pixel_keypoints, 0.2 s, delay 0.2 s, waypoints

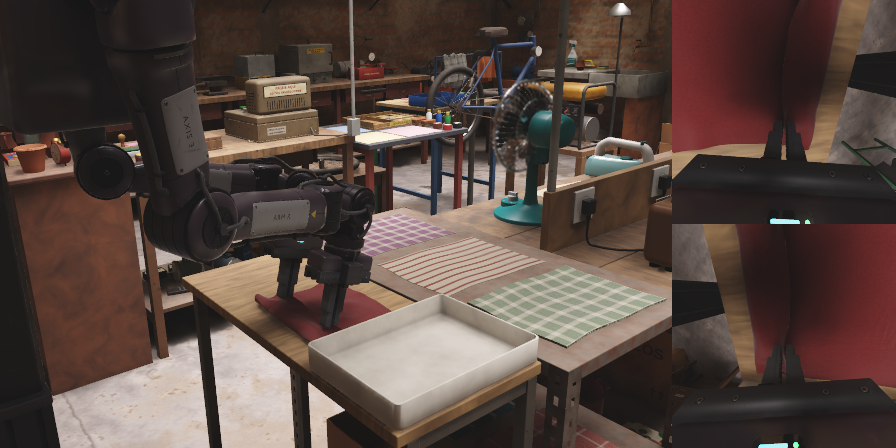R -11 168 1114, -18 97 15, 79 5 62, 5. L -99 132 1239, -17 97 15, -79 -4 -61, 5. Base. Camera 526, -3 -95 -30

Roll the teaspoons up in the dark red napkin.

R506541502487640500501639504 L460510500443599498456599502 B500500500
